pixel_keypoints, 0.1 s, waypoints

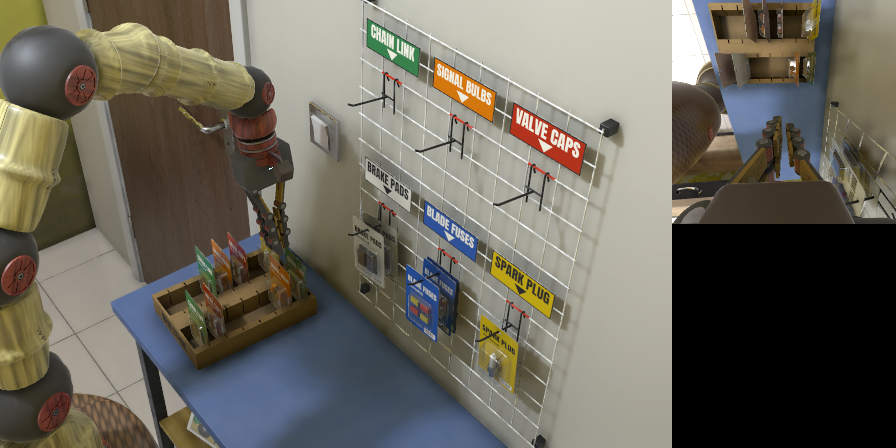R -100 27 1520, 14 84 52, 81 -40 43, 6. Base. Camera 1249, -1 -77 -64

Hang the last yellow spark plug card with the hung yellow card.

R404416555408506552423497553 B500500500
